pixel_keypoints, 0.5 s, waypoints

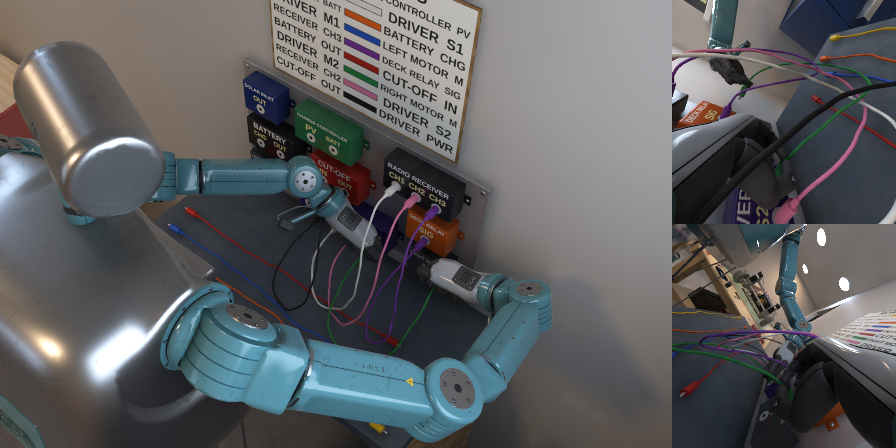R 175 110 1449, -24 18 96, -76 -64 -7, 0, tips 17 36 107, 19 53 108, 6 44 67. L 62 63 1597, 26 51 82, -78 -39 49, 0, tips 19 -36 106, 20 -53 108, 7 -44 66. Base. Camera 1308, 0 -67 -74

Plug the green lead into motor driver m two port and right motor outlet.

R620578501t501503498i500498499m500500500 L516498504528536505536542505t499496498i500504498m500500499
